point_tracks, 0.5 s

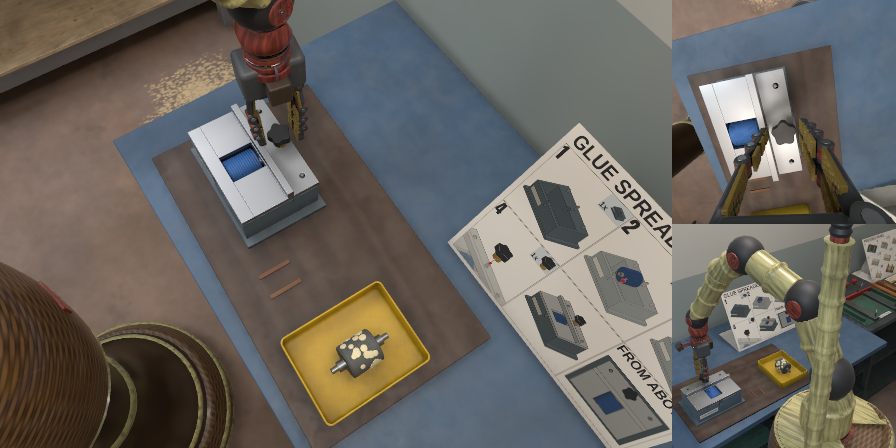R -96 -157 816, -3 38 92, 92 -35 17, 49. Camera 832, 4 -38 -92
0: (270.4, 81.2, 0.705)
1: (257.5, 134.8, 0.810)
2: (296.6, 121.4, 0.822)

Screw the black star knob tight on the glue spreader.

0: (271.0, 81.3, 0.704)
1: (276.5, 145.8, 0.803)
2: (278.3, 110.0, 0.828)
